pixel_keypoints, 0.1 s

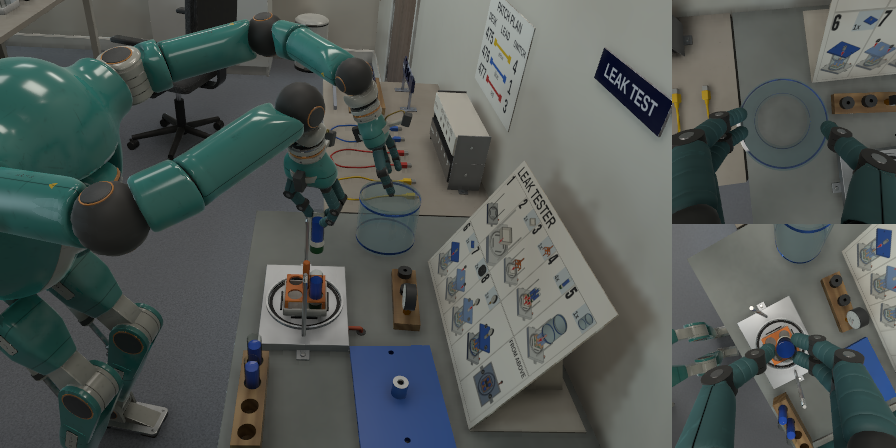R -33 -20 986, 8 63 77, 92 26 -30, 16, tips 0 -17 145, 12 16 147, -12 17 147. L 119 -101 1203, 36 79 49, -14 56 -81, 81, tips 0 50 146, 12 -48 146, -12 -49 146. Base. Camera 775, 6 -81 -58

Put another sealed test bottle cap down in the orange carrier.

R474450534474514529486517535t500507498i500495498m500493498 L536356500552448498555411502t500500500i500499500m500500500 B500500500
